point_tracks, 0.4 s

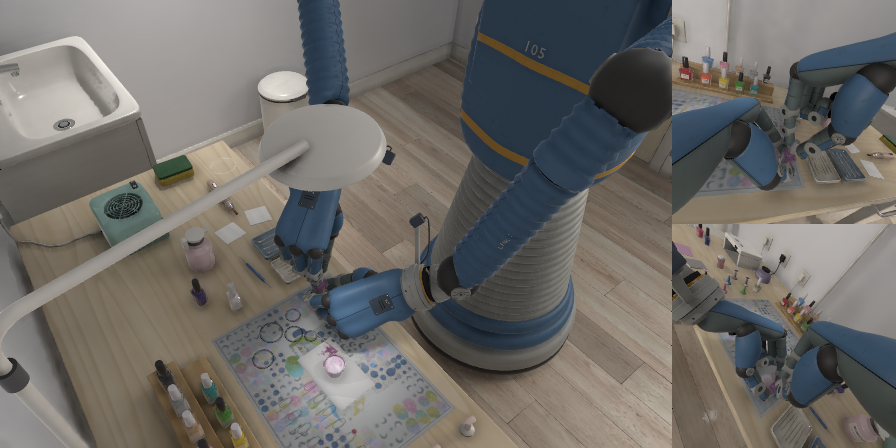R -38 98 1092, 0 69 73, -38 67 -63, 0, tips 26 57 198, 30 92 200, 11 72 101, -18 69 90. L -30 145 1124, -49 2 87, 77 -47 44, 11, tips 26 -48 197, 29 -97 200, 11 -72 101, -19 -69 90. Camera 932, -1 -70 -72
0: (315.5, 231.4, 1.005)
1: (319.0, 266.5, 1.098)
2: (315.1, 273.5, 1.086)
3: (0.026, 0.057, 0.198)
4: (0.030, 0.092, 0.200)
5: (0.011, 0.072, 0.101)
6: (-0.018, 0.069, 0.090)
10: (349.5, 295.7, 1.019)
11: (326.5, 286.4, 1.130)
12: (315.4, 293.9, 1.117)
13: (0.026, -0.048, 0.197)
14: (0.029, -0.097, 0.200)
15: (0.011, -0.072, 0.101)
16: (-0.019, -0.069, 0.090)

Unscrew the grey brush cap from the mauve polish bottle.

0: (314.1, 230.8, 1.005)
1: (317.1, 266.4, 1.098)
2: (315.4, 273.7, 1.084)
3: (0.027, 0.069, 0.194)
4: (0.032, 0.080, 0.197)
10: (349.4, 295.8, 1.018)
11: (324.5, 287.9, 1.127)
12: (317.3, 292.7, 1.119)
13: (0.028, -0.060, 0.194)
14: (0.031, -0.085, 0.196)
15: (0.011, -0.071, 0.102)
